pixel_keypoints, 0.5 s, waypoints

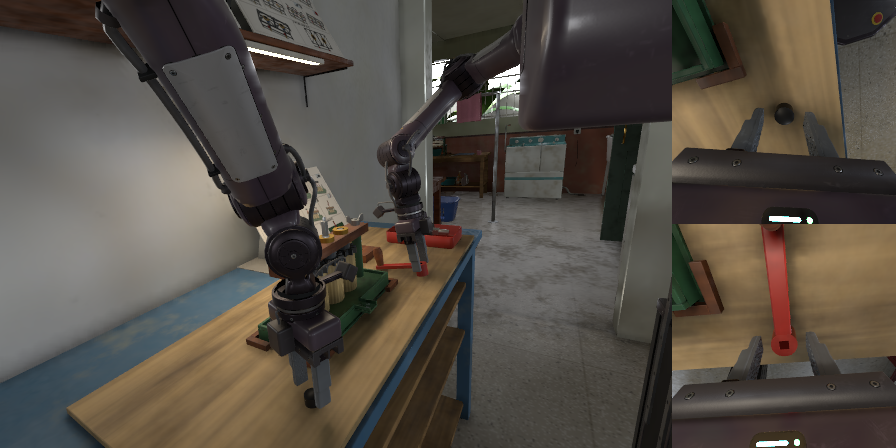R 214 98 835, 24 96 16, 52 -26 81, 50. L -35 227 463, 8 96 26, 61 16 -77, 46. Base. Camera 376, -8 -96 -26

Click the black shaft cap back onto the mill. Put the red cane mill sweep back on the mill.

R575498503580572503589558503 L467640508490772509464733508 B500500500
